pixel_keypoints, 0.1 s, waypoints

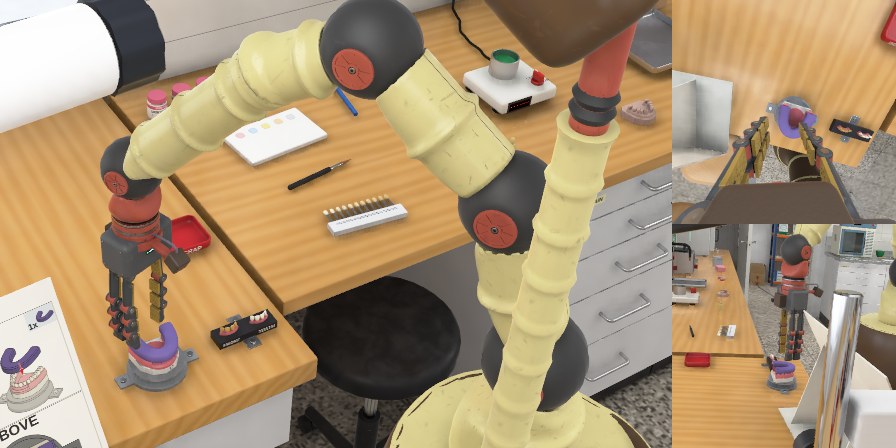R -282 140 1627, -7 77 64, 60 -48 64, 48. Base. Camera 1288, 8 -76 -64

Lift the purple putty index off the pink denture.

R304550500294655503319627496 B500500500
